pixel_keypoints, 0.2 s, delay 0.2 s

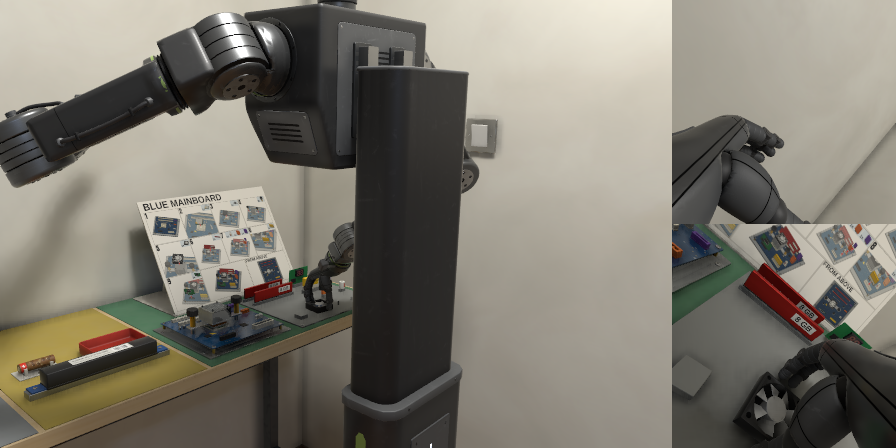R -43 198 1521, -2 98 21, -65 -17 74, 62, tips 12 2 104, 20 77 105, 5 77 105, -8 34 55, -17 33 50. L -446 -255 1290, 74 -29 61, 67 42 -61, 81, tips 13 10 103, 18 -89 104, 3 -89 105, -11 -90 102, -24 -88 86. Base. Camera 1330, 2 -98 -21

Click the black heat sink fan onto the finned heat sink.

R483547500492622502473610498t500504500i500495500m500496500r500500500l500500500 L238337500 B500500500
